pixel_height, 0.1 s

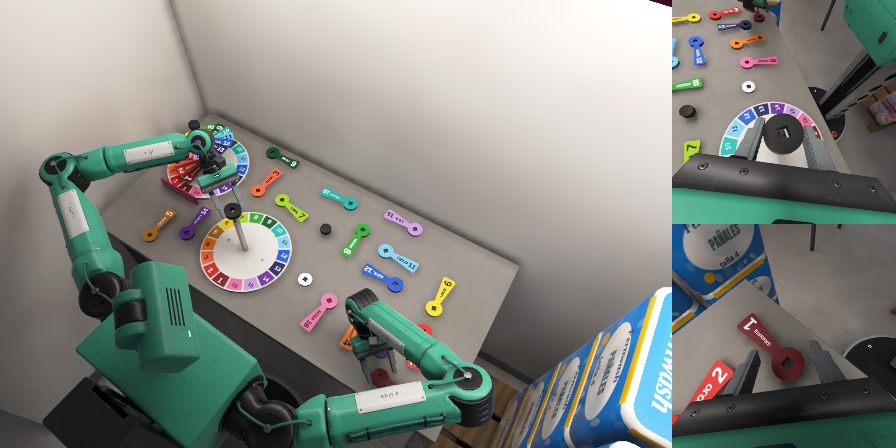R 116 1320 355, 26 70 -67, -94 0 -35, 64. L -306 1135 773, 36 70 -62, -87 0 -50, 49. Base. Camera 1371, 0 84 54, 100 1 0

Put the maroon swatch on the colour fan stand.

R380373047 L231209234500500500493 B500500500
